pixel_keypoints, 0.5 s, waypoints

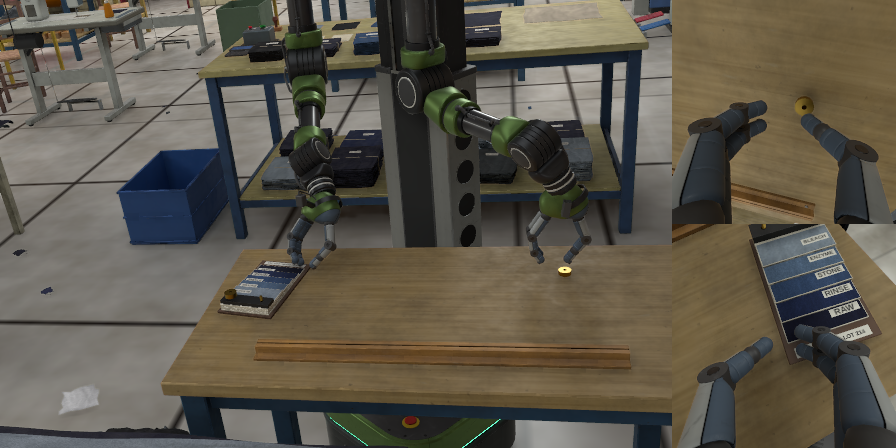R -64 77 1651, -28 95 -13, -82 -17 55, 24, tips 0 -21 145, 12 20 147, -12 20 147. L 431 61 1504, -3 89 45, 99 9 -11, 37, tips 0 28 145, 12 -27 146, -12 -26 147. Base. Camera 1670, -12 -89 -44

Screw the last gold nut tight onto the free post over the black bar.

R486476502480558501461551503t500500500i500500500m500503502 L739462500744545501715544498t500500500i500500500m500500500 B500500500
